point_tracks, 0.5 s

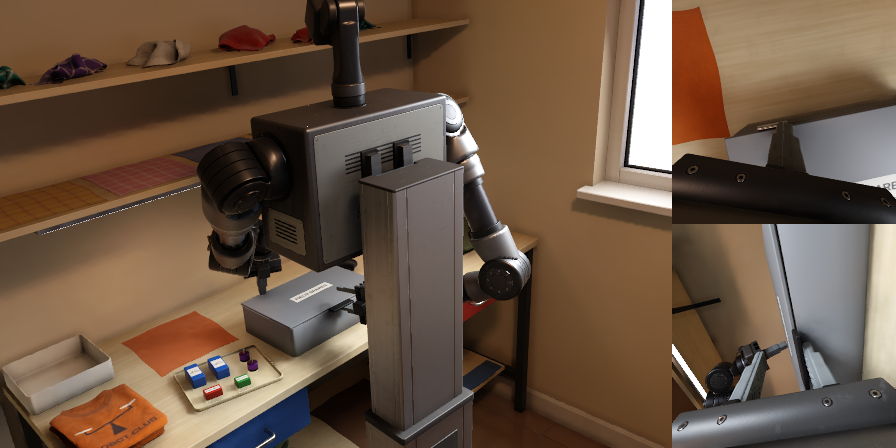R 21 207 1793, -71 -8 70, 17 95 27, 48. L -218 194 1893, -2 82 57, 94 -18 29, 0. Base. Camera 1746, -7 -93 -36
0: (374.7, 303.8, 1.708)
1: (340.5, 285.6, 1.783)
2: (344.4, 307.7, 1.802)
10: (259.4, 256.6, 1.825)
11: (264.6, 287.9, 1.896)
12: (258.1, 289.3, 1.890)
base: (0.000, 0.000, 0.000)

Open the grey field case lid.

0: (374.6, 299.7, 1.705)
1: (340.4, 281.8, 1.780)
2: (344.3, 303.6, 1.798)
10: (259.8, 259.4, 1.826)
11: (265.1, 290.7, 1.897)
12: (258.5, 292.1, 1.892)
